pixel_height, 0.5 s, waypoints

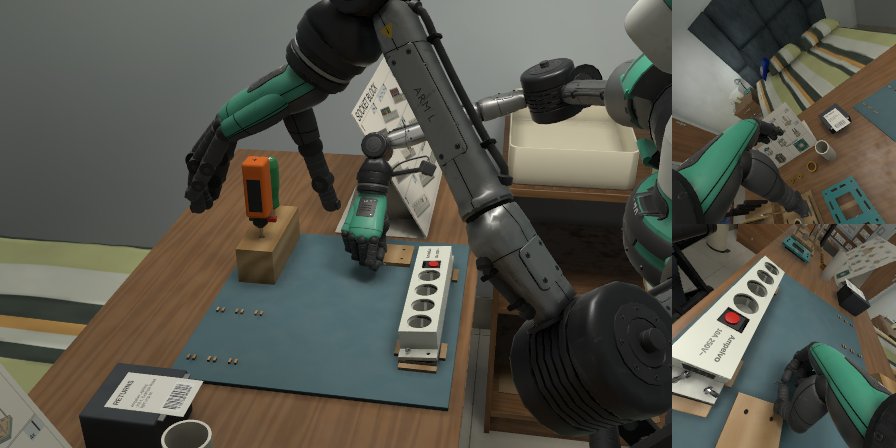R 54 754 1299, 9 99 5, -36 8 -93, 0, tips 17 35 106, 19 54 108, 7 43 71, -10 40 63, -21 39 57. L -73 313 678, 0 100 1, 98 0 -20, 96, tips 15 12 123, 21 -106 124, 4 -106 125, -13 -107 122, -28 -104 102. Base. Camera 775, -1 45 89, 100 3 0

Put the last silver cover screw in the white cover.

R377258033505522511500t500501499i500500500m500500500r500500500l500500500 L268194462 B500500500
